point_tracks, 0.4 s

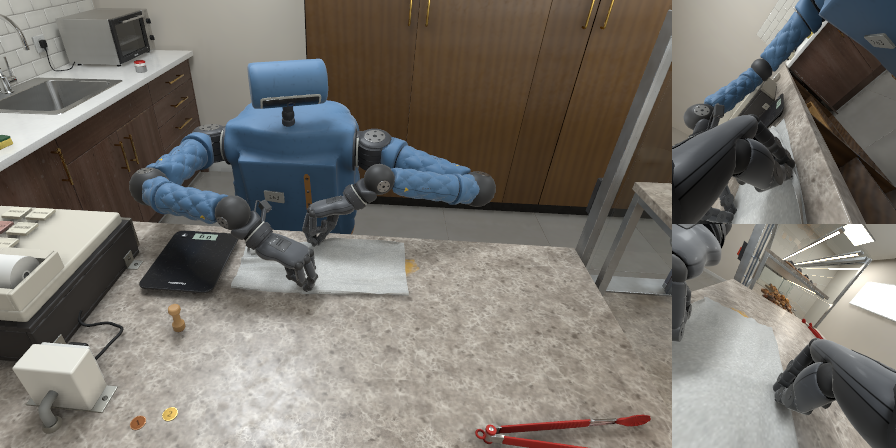R -64 128 946, 28 82 51, 86 3 -52, 0, tips 16 42 123, 24 51 125, 6 49 124, -14 43 56. L -50 38 1080, -26 89 37, 96 22 16, 0, tips 15 -42 123, 24 -50 125, 6 -49 124, -14 -43 56. Camera 1552, 0 -83 -56
0: (287.9, 237.6, 0.885)
1: (302.3, 280.6, 0.951)
2: (309.7, 281.5, 0.941)
3: (0.016, 0.042, 0.123)
4: (0.024, 0.051, 0.125)
5: (0.006, 0.049, 0.124)
6: (-0.014, 0.043, 0.056)
10: (327.2, 194.4, 1.036)
11: (318.9, 238.8, 1.082)
12: (311.2, 237.1, 1.079)
13: (0.015, -0.042, 0.123)
14: (0.024, -0.050, 0.125)
15: (0.006, -0.049, 0.124)
16: (-0.014, -0.043, 0.056)

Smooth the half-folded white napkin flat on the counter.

0: (288.4, 239.7, 0.888)
1: (302.5, 282.4, 0.954)
2: (309.9, 283.3, 0.944)
3: (0.018, 0.051, 0.120)
4: (0.023, 0.042, 0.122)
5: (0.006, 0.044, 0.122)
6: (-0.013, 0.043, 0.056)
10: (329.0, 188.7, 1.062)
11: (320.8, 232.3, 1.108)
12: (313.3, 230.6, 1.105)
13: (0.018, -0.051, 0.120)
14: (0.023, -0.043, 0.122)
15: (0.006, -0.045, 0.122)
